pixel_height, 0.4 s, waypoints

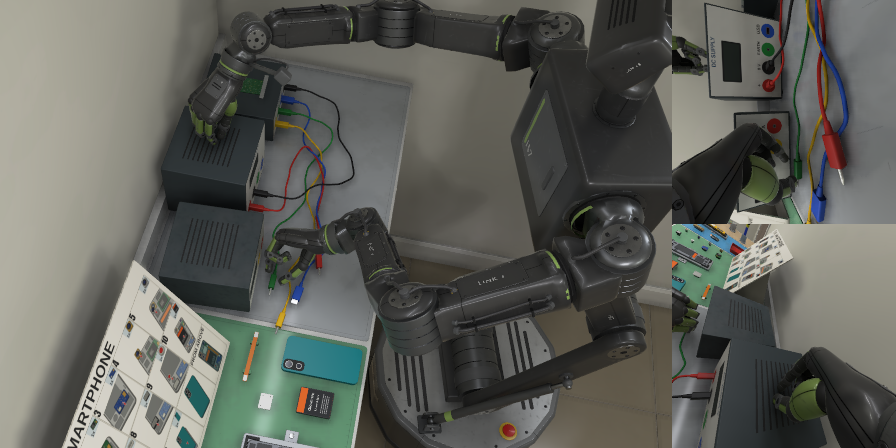R -139 1180 951, -4 100 -4, -64 -6 -77, 0, tips 15 37 124, 16 56 126, 7 44 74, -10 40 66, -21 39 60. L -8 1316 721, -48 72 -50, 74 2 -68, 11, tips 15 -28 124, 16 -65 125, 6 -44 74, -10 -40 66, -21 -39 59. Base. Camera 1345, 7 84 54, 100 -8 0

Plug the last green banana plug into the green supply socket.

R217142144500500498501t500502500i500500500m500500500r500500500l501500499 L275275019500500500499t500500500i500500500m500500500r500500500l500500500 B500500500
